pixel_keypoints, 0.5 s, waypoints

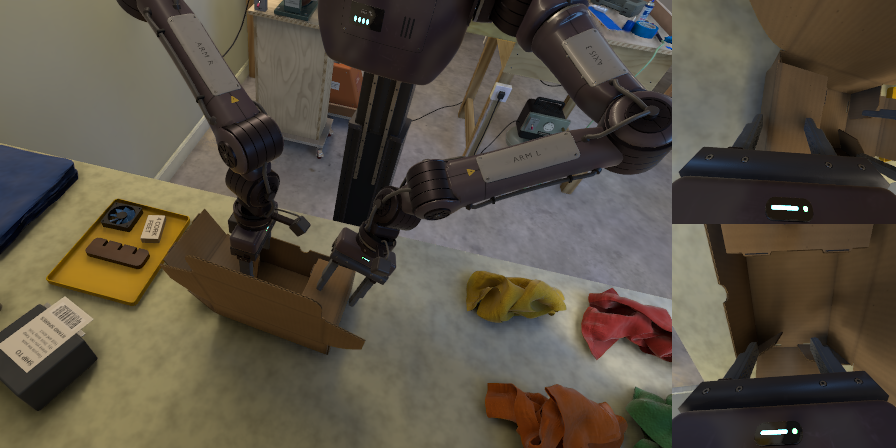R -157 69 792, -12 66 74, -26 70 -66, 75. L 4 129 767, -48 74 47, -87 -46 -16, 60. Base. Camera 741, 12 -66 -74

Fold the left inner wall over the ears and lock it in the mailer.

R395482483412515493384579476 L533533501485587502518611501 B500500500
